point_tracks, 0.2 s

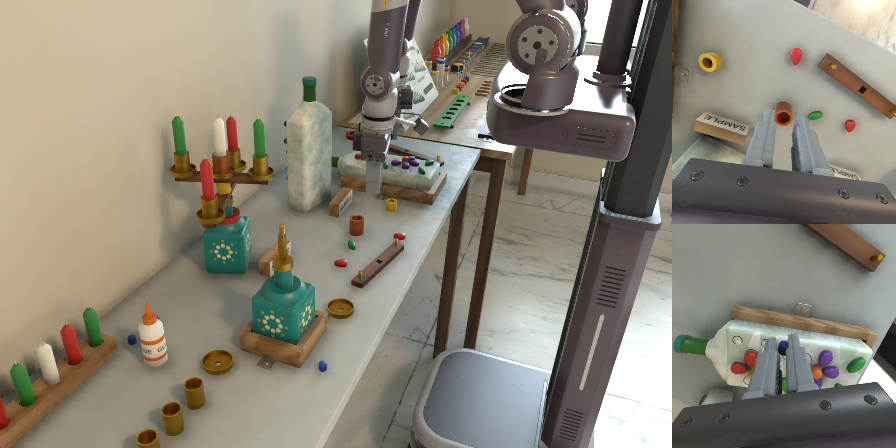R 140 -232 1543, -2 87 49, 100 3 -2, 12. L 79 -83 1259, -2 87 50, -19 49 -85, 22. Base. Camera 659, 2 -87 -49
0: (392.6, 86.7, 1.484)
1: (383.4, 132.5, 1.543)
2: (395.8, 132.8, 1.543)
10: (376.0, 129.6, 1.200)
11: (371.3, 188.0, 1.241)
12: (374.0, 179.3, 1.277)
base: (0.000, 0.000, 0.000)

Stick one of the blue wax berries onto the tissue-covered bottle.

0: (380.1, 86.3, 1.484)
1: (371.8, 132.2, 1.542)
2: (382.8, 132.3, 1.543)
10: (371.7, 143.4, 1.156)
11: (367.5, 203.6, 1.197)
12: (369.5, 194.3, 1.233)
